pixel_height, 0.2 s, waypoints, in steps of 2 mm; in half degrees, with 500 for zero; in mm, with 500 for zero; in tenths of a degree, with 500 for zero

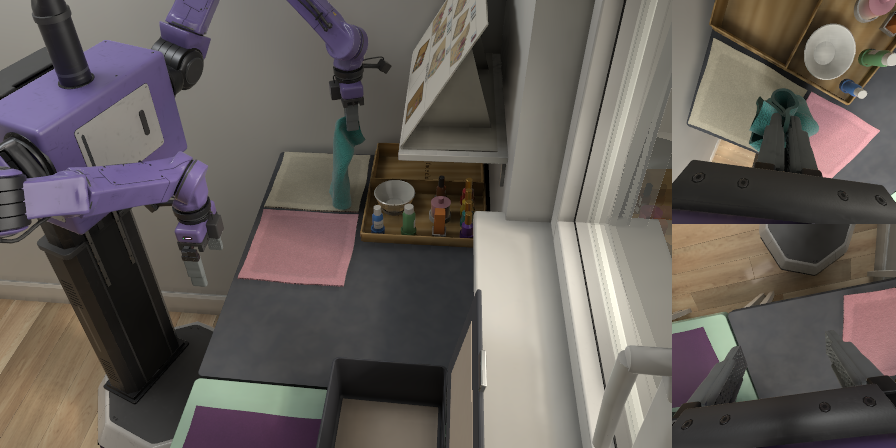R -316 878 915, 0 100 0, 16 0 99, 92. L -19 842 1333, 0 100 -1, 16 -1 -99, 8. Base. Camera 1829, -5 66 75, 100 7 0

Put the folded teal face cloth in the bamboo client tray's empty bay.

R206262475500500500500 L355104494500497499497 B500500500
